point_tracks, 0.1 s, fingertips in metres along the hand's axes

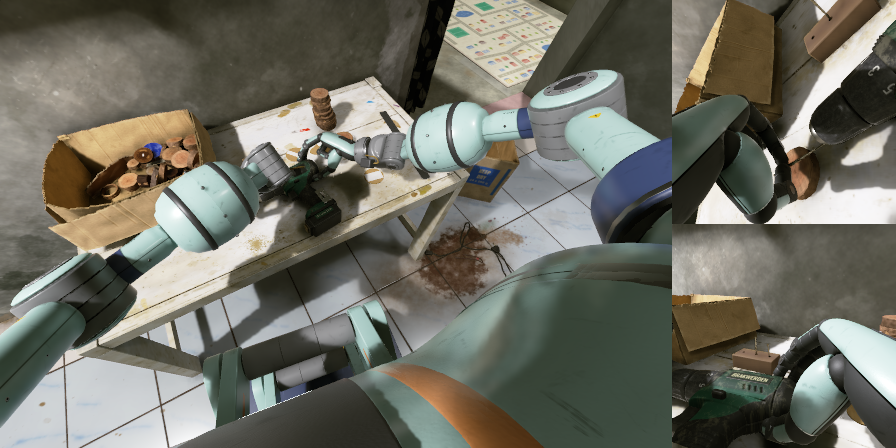R -68 -146 746, -68 49 54, -54 -84 7, 42, tips 15 14 124, 24 72 126, 7 71 125, -10 43 55. L -229 -28 691, -24 72 65, 73 58 -36, 0, tips 18 -38 106, 20 -52 107, 6 -45 63, -10 -43 56. Camera 596, 0 -52 -85
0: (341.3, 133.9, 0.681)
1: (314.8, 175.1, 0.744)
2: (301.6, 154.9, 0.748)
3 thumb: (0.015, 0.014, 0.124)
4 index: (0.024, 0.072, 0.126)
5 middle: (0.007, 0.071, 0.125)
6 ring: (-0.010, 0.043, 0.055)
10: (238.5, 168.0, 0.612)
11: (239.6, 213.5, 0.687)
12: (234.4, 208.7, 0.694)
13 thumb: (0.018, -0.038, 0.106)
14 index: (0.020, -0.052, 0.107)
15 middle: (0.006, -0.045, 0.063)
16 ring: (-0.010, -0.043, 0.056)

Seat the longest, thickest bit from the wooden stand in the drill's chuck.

0: (341.2, 134.0, 0.681)
1: (313.2, 172.8, 0.744)
2: (303.1, 157.4, 0.747)
3 thumb: (0.013, 0.041, 0.118)
4 index: (0.023, 0.059, 0.123)
5 middle: (0.006, 0.057, 0.120)
6 ring: (-0.010, 0.042, 0.056)
10: (230.7, 168.3, 0.605)
11: (238.2, 213.5, 0.685)
12: (233.0, 208.9, 0.693)
13 thumb: (0.018, -0.042, 0.104)
14 index: (0.020, -0.048, 0.105)
15 middle: (0.007, -0.045, 0.063)
